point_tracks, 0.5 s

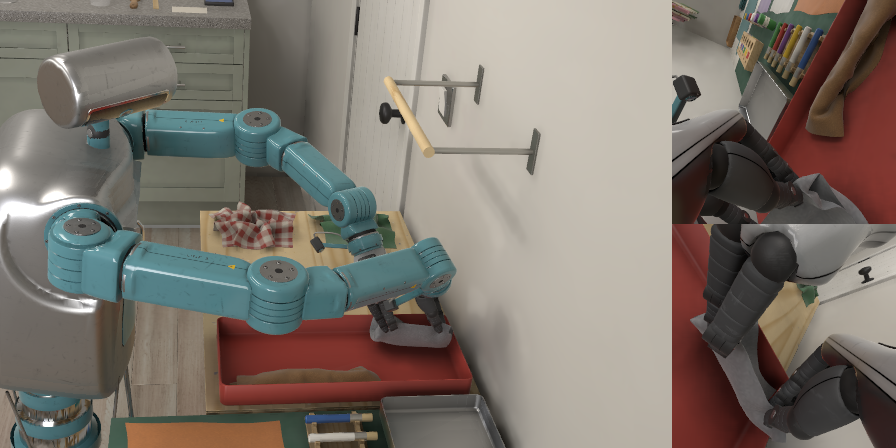R 183 181 1720, 30 82 49, -15 -47 87, 0, tips 14 37 125, 17 51 126, 4 49 125. L 89 182 1705, 30 82 49, -15 -47 87, 0, tips 12 -36 126, 17 -50 125, 3 -52 126. Base. Camera 1019, 8 -88 -46
0: (417.8, 269.9, 1.661)
1: (435.9, 324.8, 1.712)
2: (433.3, 318.7, 1.729)
3: (0.014, 0.037, 0.125)
4: (0.017, 0.051, 0.126)
5: (0.004, 0.049, 0.125)
10: (365.1, 270.7, 1.646)
11: (382.6, 320.2, 1.714)
12: (384.7, 326.3, 1.696)
13: (0.012, -0.036, 0.126)
14: (0.017, -0.050, 0.125)
15: (0.003, -0.052, 0.126)
base: (0.000, 0.000, 0.000)

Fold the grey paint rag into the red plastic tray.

0: (419.3, 292.7, 1.653)
1: (437.5, 347.3, 1.703)
2: (434.9, 341.0, 1.720)
3: (0.017, 0.060, 0.116)
4: (0.019, 0.036, 0.119)
5: (0.005, 0.045, 0.122)
10: (366.1, 293.7, 1.638)
11: (383.8, 342.5, 1.705)
12: (385.9, 348.9, 1.688)
13: (0.017, -0.063, 0.116)
14: (0.020, -0.035, 0.119)
15: (0.004, -0.043, 0.122)
